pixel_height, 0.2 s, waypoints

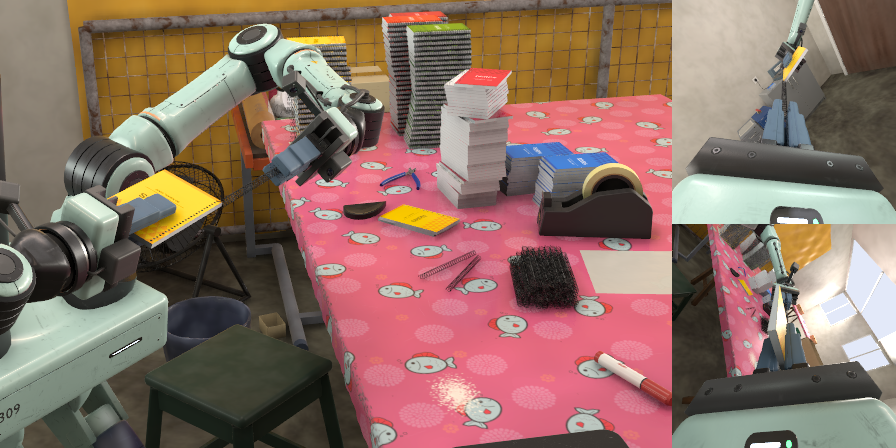R -196 380 962, 51 4 86, 31 -94 -15, 9. L -75 392 1135, -44 0 -90, -62 72 31, 9. Camera 712, -1 38 92, 100 2 0

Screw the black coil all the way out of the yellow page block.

R156213332500500500491 L280168320509500519497
